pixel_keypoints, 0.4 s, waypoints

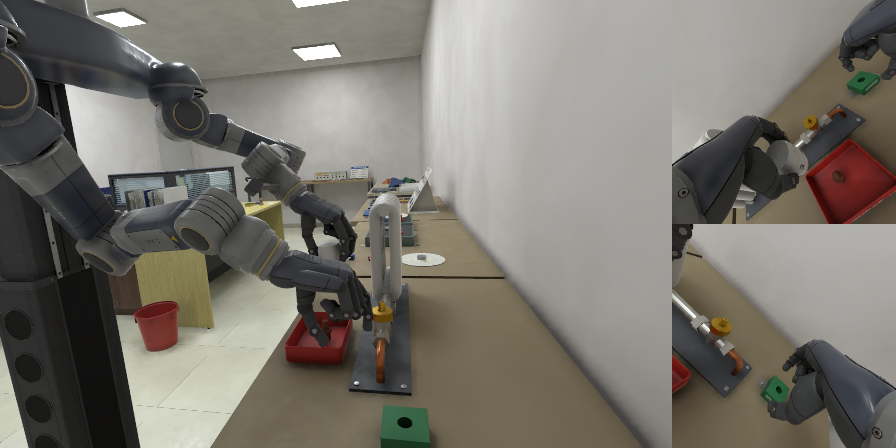R 12 150 500, 32 93 16, 95 -32 -2, 32, tips 15 14 124, 15 79 125, 6 44 74, -10 40 66, -21 39 59. L -11 64 715, 19 96 20, -93 11 35, 39, tips 15 -19 124, 24 -74 126, 5 -73 125, -10 -43 56, -22 -42 51. Base. Camera 375, -6 -98 -19

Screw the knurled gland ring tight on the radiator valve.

R464550438481680437514658447t500500500i500500500m500500500r500500499l500500500 L520461415515555414537556421t504458484i497523494m500520493r500500500l501501501 B500500500
